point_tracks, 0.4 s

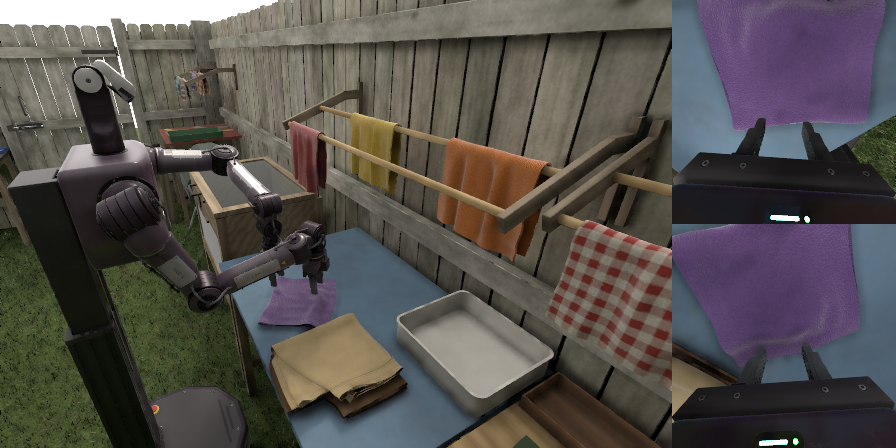R -64 209 1204, 5 87 50, 29 -49 82, 48. L -207 190 1248, 5 87 50, -29 49 -82, 50. Base. Camera 811, -1 -90 -44
0: (313.7, 255.4, 1.144)
1: (312.8, 290.8, 1.176)
2: (319.6, 278.1, 1.232)
10: (271.9, 248.6, 1.189)
11: (272.3, 283.0, 1.219)
12: (280.6, 270.8, 1.277)
base: (0.000, 0.000, 0.000)

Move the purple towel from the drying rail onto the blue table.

0: (316.5, 254.0, 1.176)
1: (316.2, 289.7, 1.198)
2: (319.2, 277.4, 1.261)
10: (275.3, 252.2, 1.190)
11: (275.6, 287.7, 1.212)
12: (280.7, 275.3, 1.277)
